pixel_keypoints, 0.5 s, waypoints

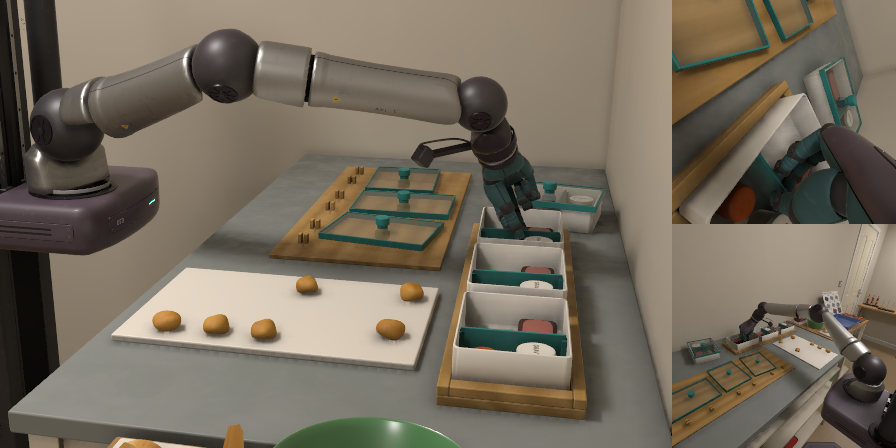R 278 15 1383, 38 92 8, 12 -14 98, 0, tips 14 39 125, 23 55 125, 6 52 124, -10 43 56, -22 42 51. Base. Camera 1322, 0 -96 -30

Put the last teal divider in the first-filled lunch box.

R652401498681511494679506503t500494500i500506501m500509500r500497504l500498504 B500499500
